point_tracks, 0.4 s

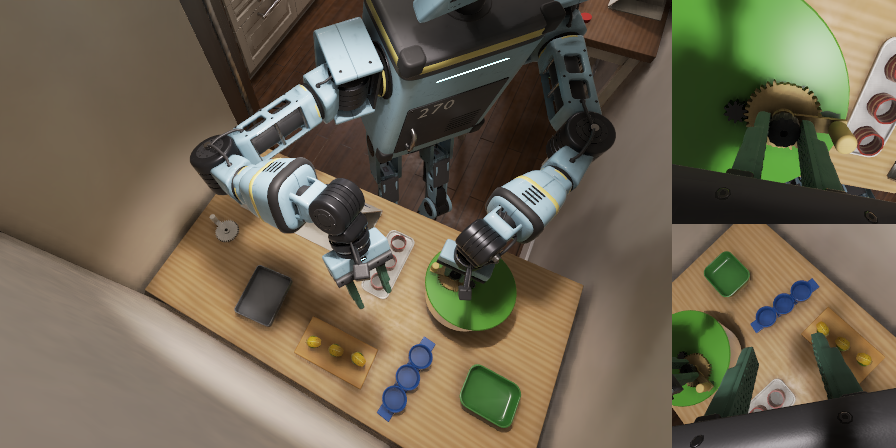R 70 133 703, 33 78 54, -87 47 -14, 50. L 293 123 902, 6 42 91, -88 -41 25, 26. Base. Camera 1047, -7 -41 -91
0: (352.5, 246.1, 0.639)
1: (387.1, 283.7, 0.708)
2: (355.8, 301.7, 0.698)
10: (467.4, 256.7, 0.793)
11: (445.5, 268.8, 0.908)
12: (463.6, 277.2, 0.896)
base: (0.000, 0.000, 0.000)

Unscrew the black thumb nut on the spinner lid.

0: (352.8, 246.1, 0.639)
1: (387.3, 283.6, 0.709)
2: (356.0, 301.7, 0.699)
10: (467.7, 256.6, 0.794)
11: (451.0, 274.2, 0.902)
12: (458.3, 271.3, 0.904)
